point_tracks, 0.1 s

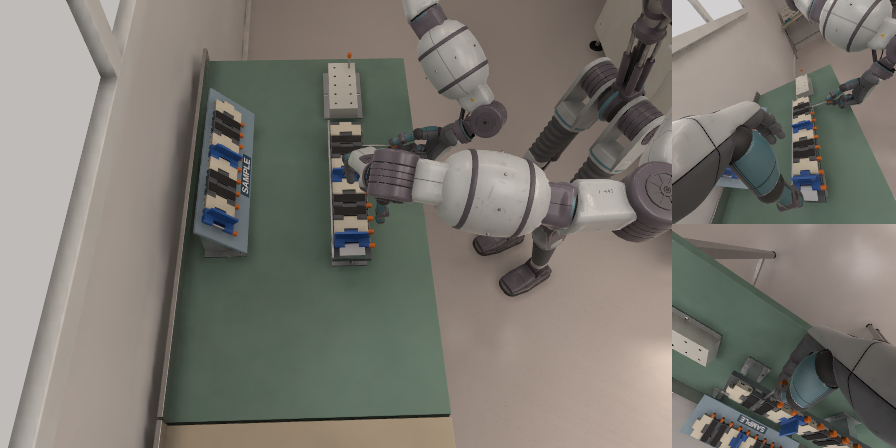R 158 -208 1547, -100 4 2, 4 52 85, 0, tips 22 43 153, 25 69 155, 8 56 79. L 69 -62 1231, -1 53 85, 39 78 -48, 94, tips 21 0 153, 30 -115 155, 6 -115 155. Base. Camera 1282, 1 -53 -85
0: (439.5, 142.9, 1.545)
1: (394.4, 142.4, 1.539)
2: (394.1, 147.1, 1.556)
3: (0.022, 0.043, 0.153)
4: (0.025, 0.069, 0.155)
5: (0.008, 0.056, 0.079)
10: (371.3, 158.7, 1.129)
11: (379.3, 214.9, 1.203)
12: (356.6, 173.8, 1.258)
13: (0.021, 0.000, 0.153)
14: (0.030, -0.115, 0.155)
15: (0.006, -0.115, 0.155)
base: (0.000, 0.000, 0.000)

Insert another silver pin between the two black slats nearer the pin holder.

0: (437.6, 142.7, 1.545)
1: (392.6, 142.4, 1.539)
2: (392.2, 147.1, 1.556)
3: (0.025, 0.057, 0.149)
4: (0.027, 0.055, 0.149)
5: (0.008, 0.055, 0.080)
10: (371.3, 158.7, 1.128)
11: (379.3, 214.9, 1.203)
12: (356.5, 173.8, 1.258)
15: (0.006, -0.116, 0.155)
